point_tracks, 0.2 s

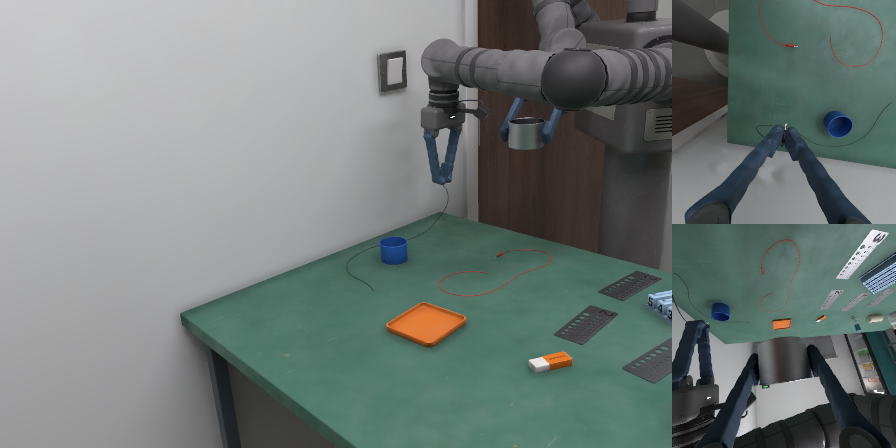R 389 -186 1233, -44 81 -39, 79 15 -60, 70. L 236 -104 1345, 4 92 38, -77 28 -58, 4. Camera 535, -8 -94 -34
0: (543.2, 89.7, 1.279)
1: (504.1, 130.9, 1.259)
2: (546.9, 133.3, 1.206)
10: (442.1, 123.5, 1.300)
11: (437.3, 177.7, 1.338)
12: (444.3, 175.2, 1.352)

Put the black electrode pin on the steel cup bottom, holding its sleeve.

0: (543.2, 89.6, 1.279)
1: (506.3, 130.9, 1.257)
2: (544.4, 133.1, 1.209)
10: (453.3, 98.9, 1.247)
11: (446.9, 155.8, 1.289)
12: (454.3, 153.3, 1.303)
